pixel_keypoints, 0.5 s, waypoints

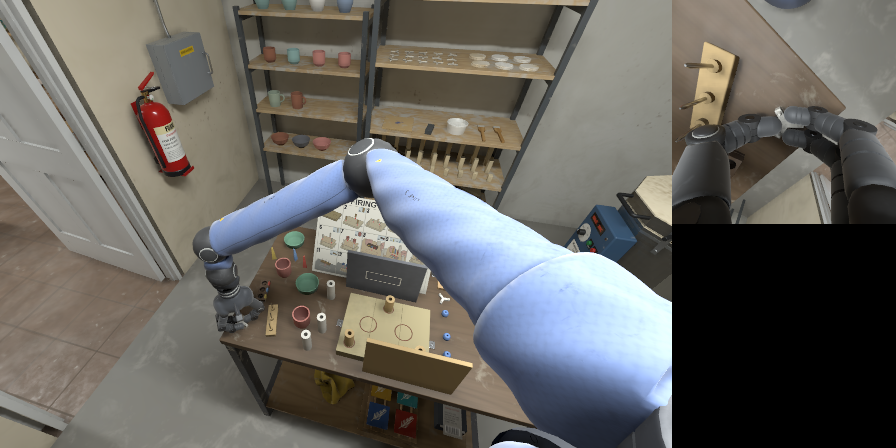R -300 318 966, 0 73 68, -91 29 -31, 1, tips 0 -14 159, 15 9 160, -15 9 160. Base. Camera 906, 0 -73 -68

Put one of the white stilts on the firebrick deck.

R412600463422632466419635467t500506497i500495498m500495498 B500500500
